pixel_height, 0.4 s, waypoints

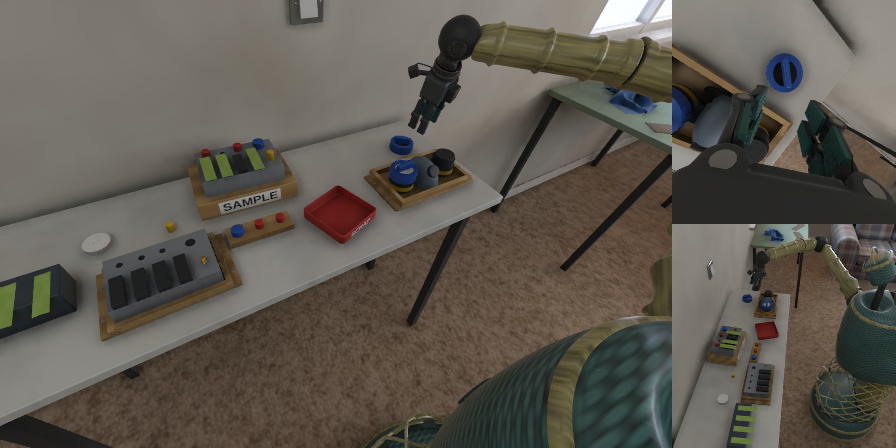R 268 441 822, -4 96 26, 63 -18 75, 52. Base. Camera 568, 4 73 68, 100 -5 0

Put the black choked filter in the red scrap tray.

R443124142530553526512 B500500500
